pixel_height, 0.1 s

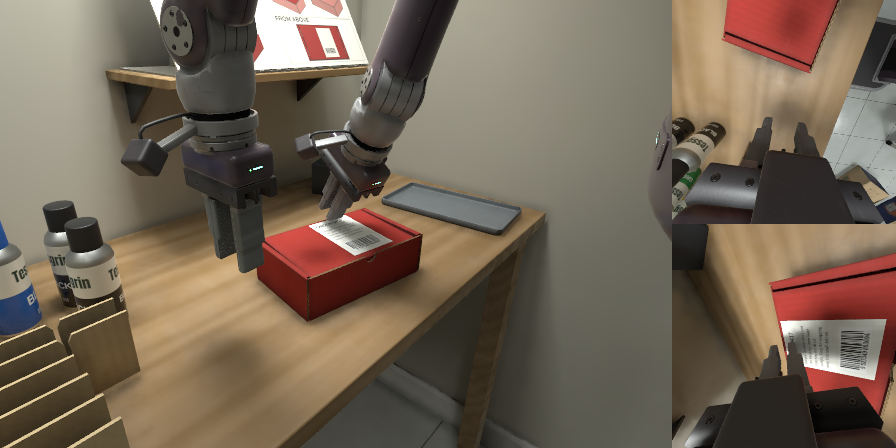R -2 249 614, -32 86 41, 53 52 -67, 13. L -105 220 407, 3 100 3, 73 1 -68, 34. Base. Camera 347, 1 41 91, 100 -2 0

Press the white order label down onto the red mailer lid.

R345213097500500500500 L239250127500500500500 B500500500
